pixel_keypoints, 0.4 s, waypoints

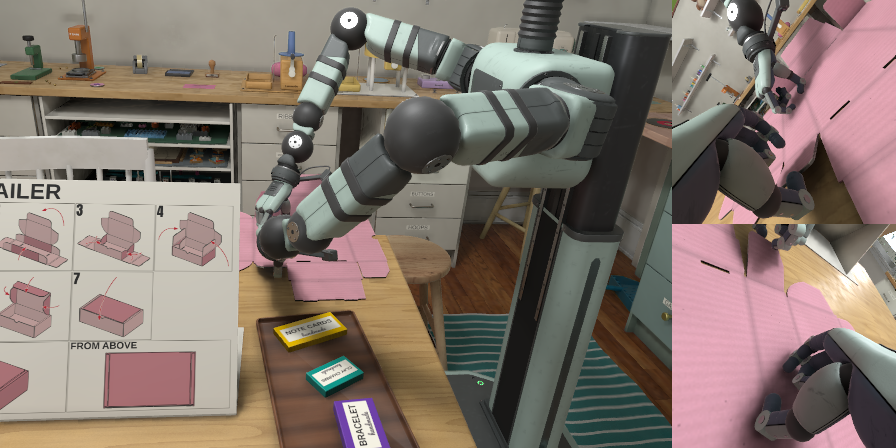R -130 25 1208, 2 93 36, -60 29 -74, 16, tips 13 19 90, 14 58 91, 5 37 62, -8 34 55. L -114 71 1044, -14 69 71, 20 72 -66, 18, tips 13 -17 89, 14 -59 91, 5 -36 63, -8 -34 56. Base. Camera 1271, 6 -91 -41

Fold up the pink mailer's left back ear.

R438445505447518507434528503t503500503i498507503m500500499r500500500 L443489506440559512439547501t503491499i500500500m500500500r500501500 B500500500
